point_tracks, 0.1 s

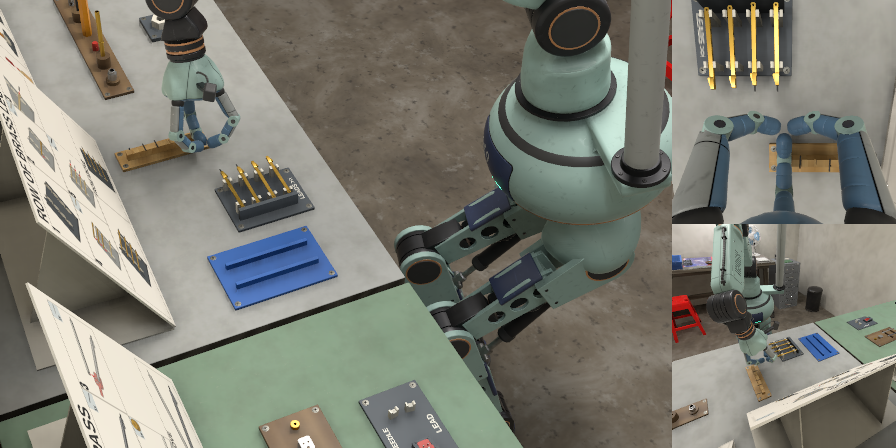R -206 -120 1759, 13 89 43, -99 8 14, 10, tips 0 -13 133, 11 7 133, -11 7 132. Camera 2005, 4 -70 -71
0: (189.6, 73.8, 1.708)
1: (213.2, 145.6, 1.757)
2: (194.8, 147.3, 1.762)
3: (0.000, -0.013, 0.133)
4: (0.011, 0.007, 0.133)
5: (-0.011, 0.007, 0.132)

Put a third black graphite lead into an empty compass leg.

0: (162.6, 64.7, 1.718)
1: (186.5, 136.4, 1.768)
2: (168.4, 138.0, 1.772)
